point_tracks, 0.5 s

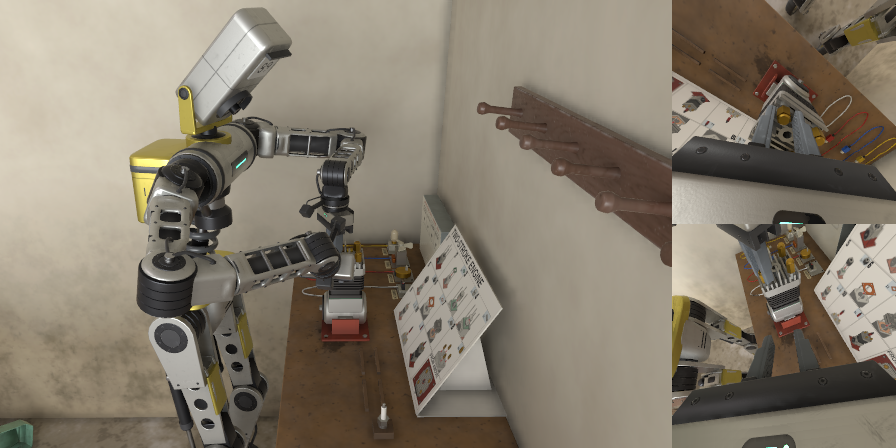R -8 115 1236, 12 30 95, 99 7 -14, 28. L -5 73 1407, -1 92 38, -42 -35 84, 25. Base. Camera 830, 1 -92 -38
0: (324.1, 262.5, 1.122)
1: (320.7, 274.7, 1.239)
2: (342.4, 276.4, 1.232)
10: (333.8, 207.4, 1.361)
11: (329.4, 248.8, 1.425)
12: (337.0, 256.0, 1.388)
base: (0.000, 0.000, 0.000)

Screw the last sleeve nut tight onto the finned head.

0: (324.1, 262.5, 1.122)
1: (320.8, 274.7, 1.239)
2: (342.5, 276.4, 1.232)
10: (333.5, 207.3, 1.361)
11: (324.1, 252.5, 1.405)
12: (342.3, 252.2, 1.408)
